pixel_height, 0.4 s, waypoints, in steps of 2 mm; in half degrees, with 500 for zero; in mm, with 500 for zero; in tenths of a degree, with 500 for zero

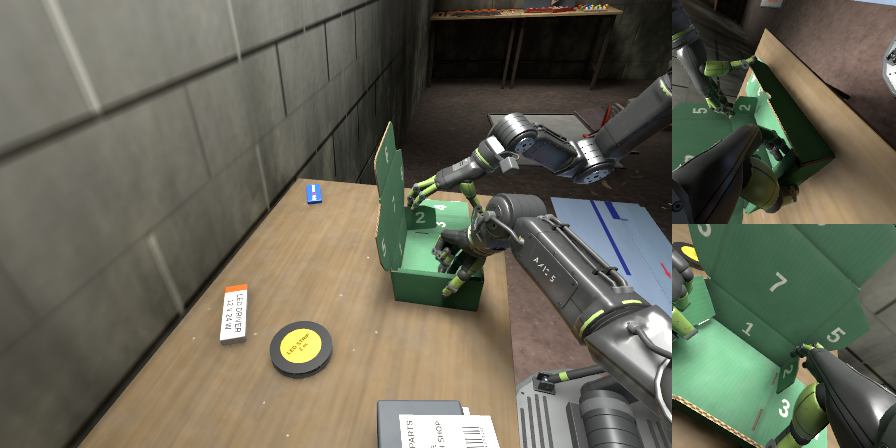R 228 490 736, -5 100 -1, -97 -5 22, 96, tips 16 -34 108, 21 123 112, 5 133 108, -13 120 113, -28 116 94. L 179 510 528, -45 89 -9, -17 -19 -97, 41, tips 14 -21 124, 24 -78 126, 6 -75 124, -10 -41 62, -21 -40 56. Base. Camera 1356, -4 56 83, 100 6 0

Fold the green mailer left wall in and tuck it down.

R446214431500500498500t500501500i500499500m500493504r500500500l500501499 L445288420498499500484t504485497i499512498m499507498r500500499l500500500 B500500500
